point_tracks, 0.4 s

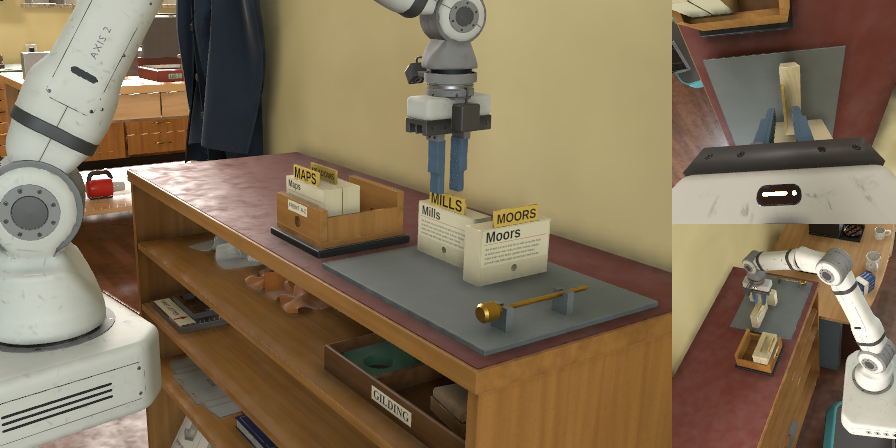R 153 -56 1084, 1 96 27, 85 -14 50, 23. Base. Camera 354, 0 -96 -27
0: (448.7, 94.7, 1.052)
1: (433.3, 184.1, 1.073)
2: (458.1, 180.4, 1.095)
base: (0.000, 0.000, 0.000)

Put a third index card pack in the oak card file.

0: (448.5, 109.3, 1.058)
1: (434.1, 197.9, 1.080)
2: (457.0, 194.1, 1.100)
